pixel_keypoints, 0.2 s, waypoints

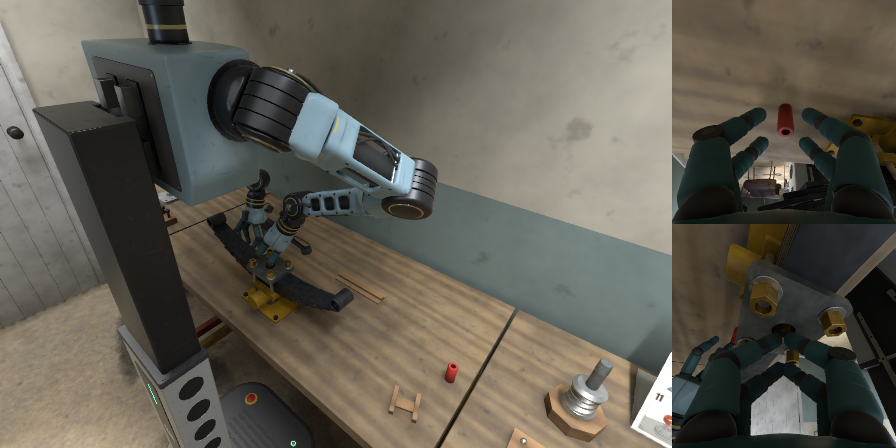R -198 96 958, -51 64 57, -28 50 -82, 0, tips 18 -9 129, 19 8 129, -19 4 128, -19 -5 128. L -289 67 1158, -17 94 29, 85 29 -44, 36, tips 19 26 131, 19 -26 131, -19 -26 131, -19 25 131. Base. Camera 740, 2 -85 -52

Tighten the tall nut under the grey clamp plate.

R447512497430548499428552506t501521487i500468477m500472478r500529479 L418478500t500500500i500500500m500500500r500500500 B500500500
